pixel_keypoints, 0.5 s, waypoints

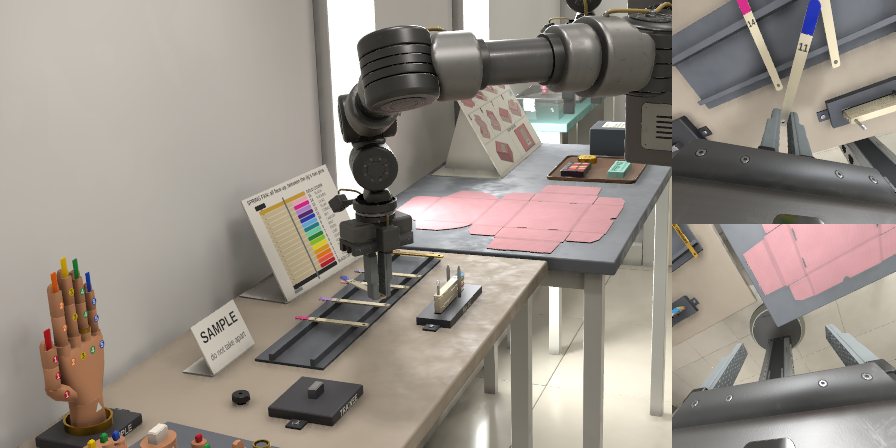R 476 -235 2051, 5 96 28, 61 -25 75, 110. L 69 107 1718, 5 96 27, 86 -18 47, 11. Camera 665, -6 -96 -28

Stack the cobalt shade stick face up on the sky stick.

R745225500729327500758310500 L587465530597569524585569536
